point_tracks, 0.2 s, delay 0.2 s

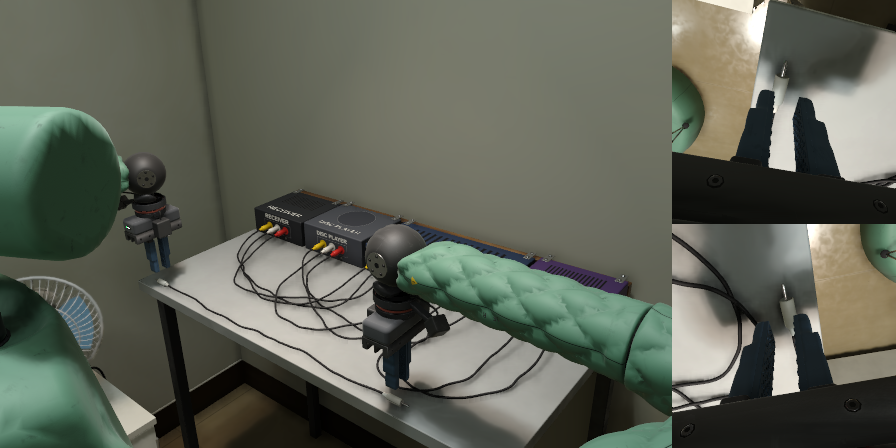R 95 235 959, 5 92 40, -65 33 -69, 17. L -384 87 1356, 5 92 40, 66 -33 67, 17. Base. Camera 1431, -5 -92 -40
0: (395.8, 308.0, 0.911)
1: (403.1, 369.0, 0.972)
2: (389.4, 380.9, 0.947)
10: (150.0, 212.2, 1.308)
11: (166.3, 259.9, 1.368)
12: (151.9, 266.1, 1.343)
base: (0.000, 0.000, 0.000)

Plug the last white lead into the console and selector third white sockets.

0: (393.8, 314.5, 0.916)
1: (401.4, 374.9, 0.976)
2: (387.3, 386.7, 0.951)
10: (151.1, 217.2, 1.308)
11: (167.3, 264.6, 1.369)
12: (153.0, 270.9, 1.344)
